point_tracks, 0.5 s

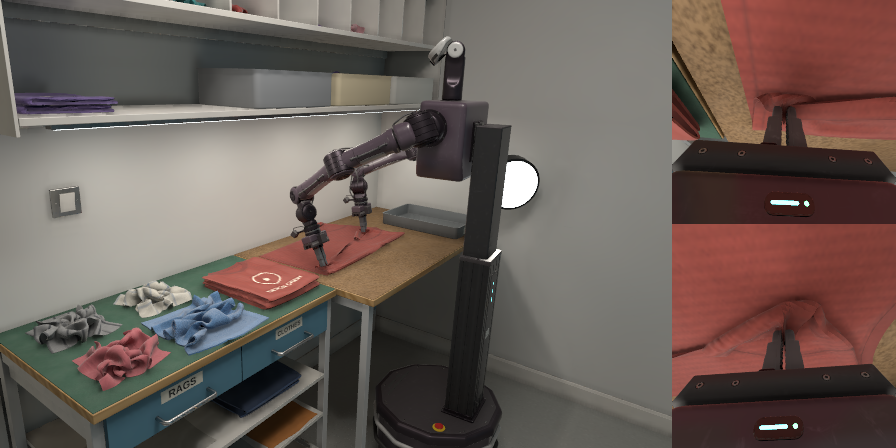R 134 26 2381, 12 98 18, 55 -22 81, 3. L -50 153 1954, 32 95 2, 55 -21 81, 5. Base. Camera 1517, 3 -96 -28
0: (360.2, 203.8, 2.359)
1: (361.8, 228.9, 2.372)
2: (364.2, 227.8, 2.391)
10: (312.5, 233.2, 1.951)
11: (324.2, 261.1, 1.964)
12: (320.6, 262.9, 1.943)
base: (0.000, 0.000, 0.000)

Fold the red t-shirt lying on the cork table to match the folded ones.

0: (367.2, 192.4, 2.324)
1: (368.9, 217.9, 2.338)
2: (371.0, 217.0, 2.355)
10: (316.9, 227.9, 1.932)
11: (328.9, 256.0, 1.946)
12: (325.0, 257.9, 1.925)
